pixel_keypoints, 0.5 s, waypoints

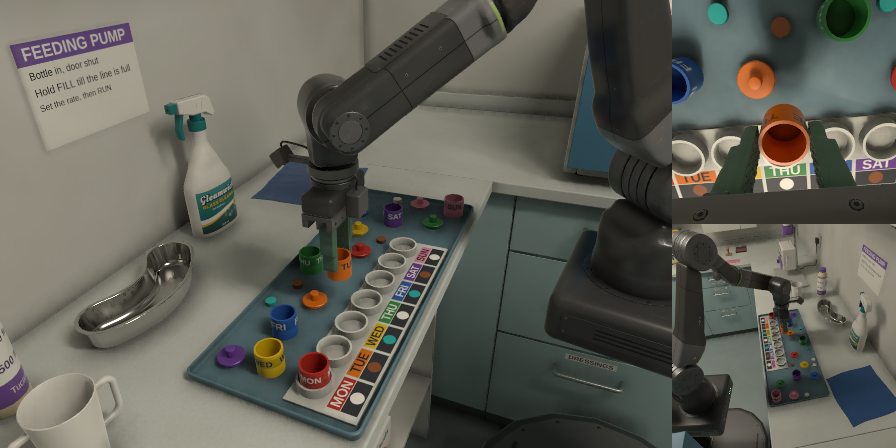R 3 46 744, 5 87 49, 43 -46 77, 37. Camera 1371, -5 -87 -49

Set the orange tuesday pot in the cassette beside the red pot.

R491497357486632368504598371
